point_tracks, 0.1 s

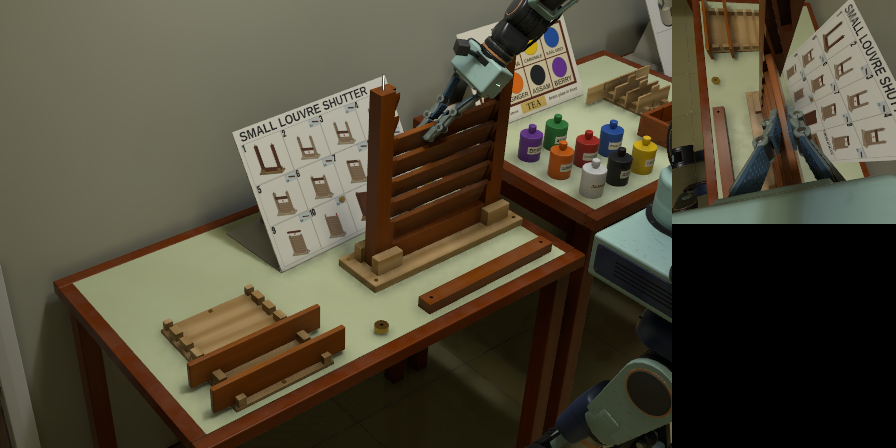R 183 -186 1888, -62 71 34, -57 -70 44, 10. Base. Camera 1169, 1 -84 -55
0: (469.6, 80.8, 1.847)
1: (433.4, 132.7, 1.881)
2: (424.0, 122.5, 1.894)
base: (0.000, 0.000, 0.000)

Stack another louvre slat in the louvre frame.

0: (469.5, 80.6, 1.848)
1: (435.8, 135.1, 1.878)
2: (421.6, 119.8, 1.898)
